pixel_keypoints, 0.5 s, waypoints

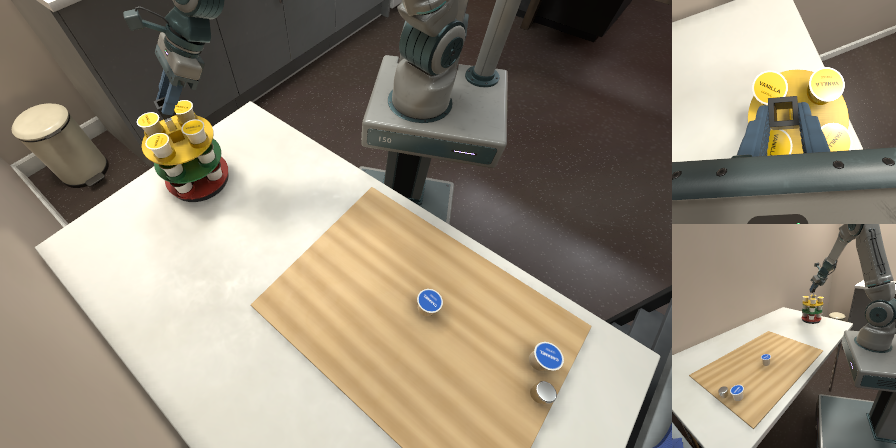R -354 -251 750, -51 67 55, -51 -74 43, 27. Base. Camera 743, -3 -54 -84

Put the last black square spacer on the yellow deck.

R338234512324317518322308503 B500500500
